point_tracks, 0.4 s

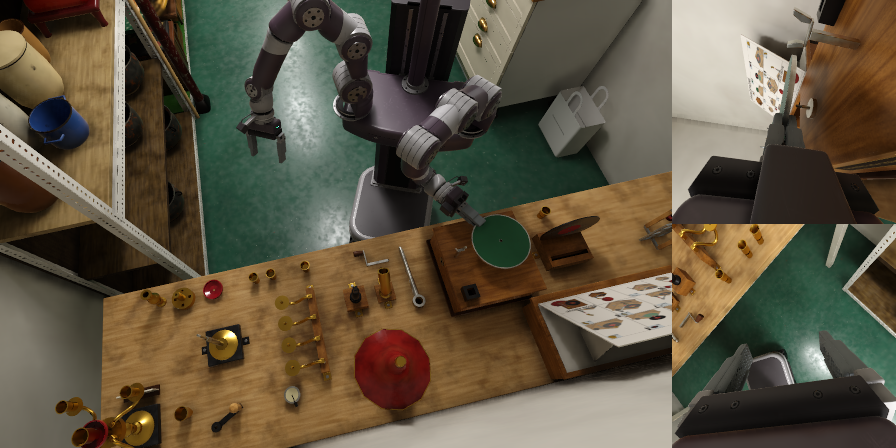R -219 -224 1263, 0 76 66, -92 -26 30, 94. L 432 -4 1183, 67 67 -32, 4 39 92, 7. Base. Camera 1289, -5 -40 -92
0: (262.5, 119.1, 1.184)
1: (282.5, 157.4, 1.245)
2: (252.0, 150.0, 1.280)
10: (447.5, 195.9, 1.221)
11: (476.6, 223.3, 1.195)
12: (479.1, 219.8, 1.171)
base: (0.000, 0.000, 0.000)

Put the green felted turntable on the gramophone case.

0: (262.5, 119.0, 1.184)
1: (282.5, 157.3, 1.245)
2: (252.0, 149.9, 1.280)
10: (446.9, 196.9, 1.230)
11: (476.3, 223.4, 1.199)
12: (478.1, 220.7, 1.180)
